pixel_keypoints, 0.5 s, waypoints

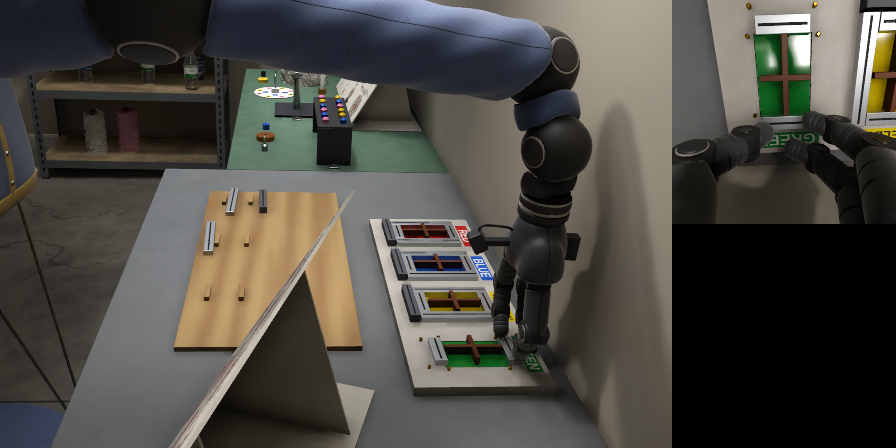R 237 147 913, -4 89 46, 2 -46 89, 19, tips 0 -22 176, 15 28 179, -15 11 175. Base. Camera 561, 4 -90 -43

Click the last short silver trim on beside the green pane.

R695545500683683491674645508t500491501i500500499m500517503 B500500500
